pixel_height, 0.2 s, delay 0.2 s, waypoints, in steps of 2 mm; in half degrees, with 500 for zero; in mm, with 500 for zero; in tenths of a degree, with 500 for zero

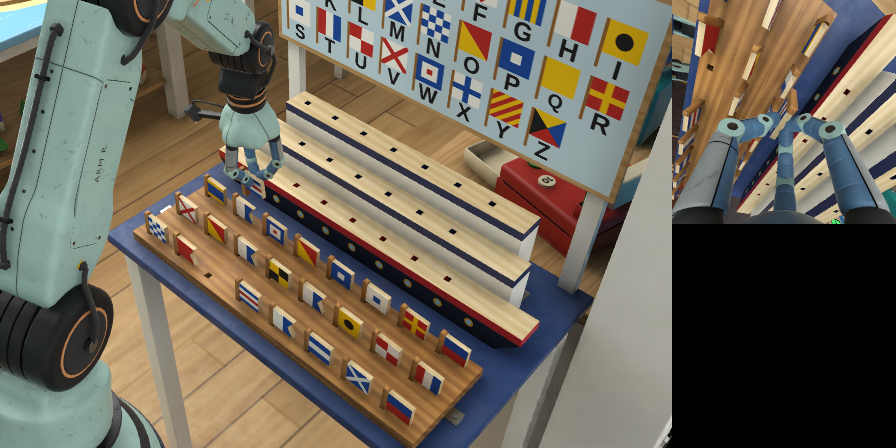R -115 834 985, 2 100 5, 67 -5 74, 3, tips 0 -13 146, 5 6 144, -6 6 144. Base. Camera 1733, 2 69 72, 100 -2 0

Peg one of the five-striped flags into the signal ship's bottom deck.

R276147445504499502497t500513493i490491493m510492493 B500500500
